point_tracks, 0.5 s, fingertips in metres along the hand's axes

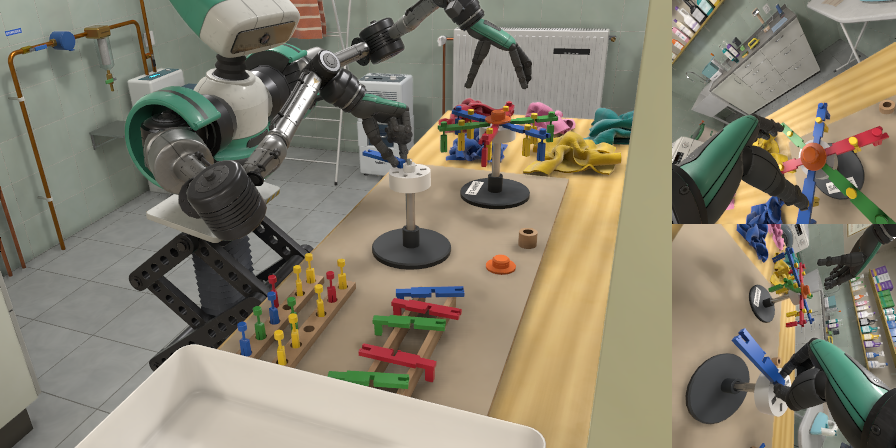R 119 -125 1241, 36 93 2, 81 -33 49, 1, tips 15 36 124, 16 58 126, 7 45 63, -10 43 56, -22 42 51. L 347 -305 1413, 7 90 43, -97 -5 25, 96, tips 15 12 123, 21 -106 124, 4 -106 125, -13 -107 122, -28 -104 102. Base. Camera 640, -7 -89 -44
0: (374.5, 98.4, 1.239)
1: (393.3, 159.0, 1.236)
2: (401.5, 156.0, 1.246)
3 thumb: (0.015, 0.036, 0.124)
4 index: (0.016, 0.058, 0.126)
5 middle: (0.007, 0.045, 0.063)
6 ring: (-0.010, 0.043, 0.056)
7 little: (-0.022, 0.042, 0.051)
10: (497.9, 24.8, 1.361)
11: (468.2, 82.0, 1.427)
12: (523.3, 81.9, 1.398)
13 thumb: (0.015, 0.012, 0.123)
14 index: (0.021, -0.106, 0.124)
15 middle: (0.004, -0.106, 0.125)
16 ring: (-0.013, -0.107, 0.122)
17 little: (-0.028, -0.104, 0.102)
base: (0.000, 0.000, 0.000)

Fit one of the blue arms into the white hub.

0: (374.6, 94.0, 1.234)
1: (392.5, 155.1, 1.231)
2: (402.4, 151.6, 1.243)
3 thumb: (0.015, 0.034, 0.124)
4 index: (0.015, 0.062, 0.125)
7 little: (-0.021, 0.042, 0.051)
10: (498.2, 24.9, 1.360)
11: (468.5, 82.1, 1.427)
12: (523.6, 82.0, 1.398)
